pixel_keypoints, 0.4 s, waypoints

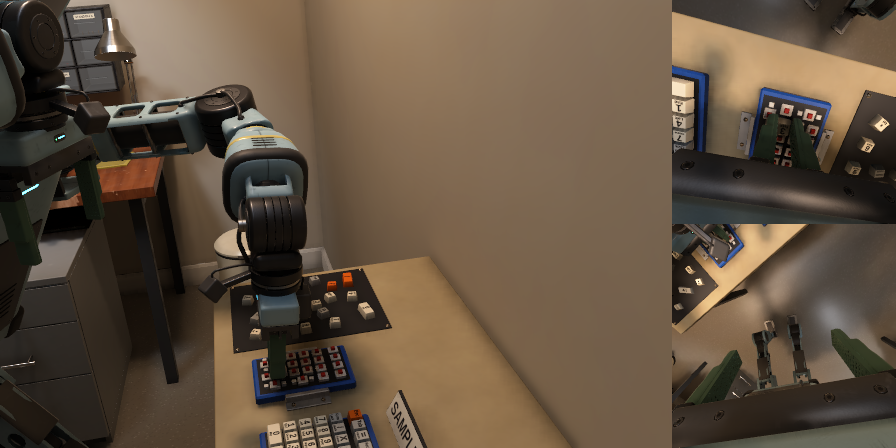R -306 6 694, 6 91 40, -21 40 -89, 110. L -82 192 850, -3 93 37, -19 -37 91, 16. Base. Camera 546, -6 -91 -40

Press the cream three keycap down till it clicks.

R202351500 L440588498439687506442720490 B500500500
